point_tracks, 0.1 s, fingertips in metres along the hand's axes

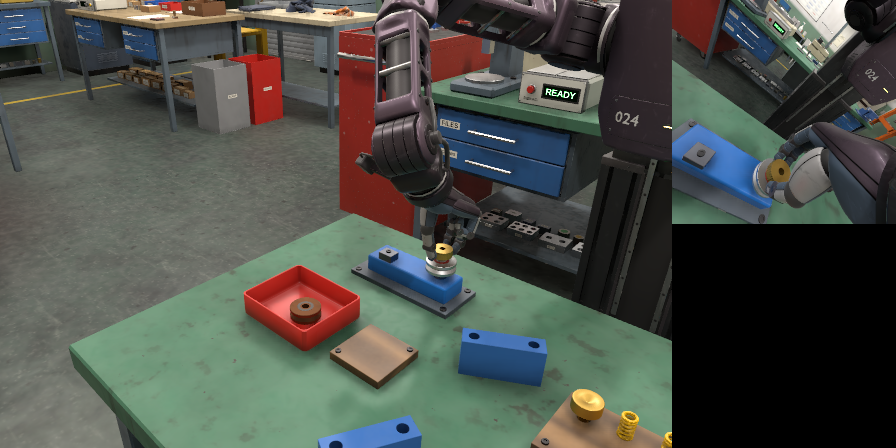R 151 35 777, 1 89 45, 80 -27 53, 23, tips 13 21 104, 20 57 106, 6 57 106, -9 36 47, -18 35 43. Base. Camera 1284, -1 -89 -45
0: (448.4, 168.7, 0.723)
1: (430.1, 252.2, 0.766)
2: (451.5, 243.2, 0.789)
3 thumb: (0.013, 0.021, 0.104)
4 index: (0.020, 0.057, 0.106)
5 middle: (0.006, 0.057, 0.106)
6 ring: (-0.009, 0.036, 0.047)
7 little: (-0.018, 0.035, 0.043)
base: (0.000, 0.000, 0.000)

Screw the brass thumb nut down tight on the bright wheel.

0: (448.7, 169.0, 0.724)
1: (431.8, 248.5, 0.776)
2: (451.1, 247.2, 0.779)
3 thumb: (0.014, 0.032, 0.102)
4 index: (0.019, 0.051, 0.104)
5 middle: (0.005, 0.051, 0.104)
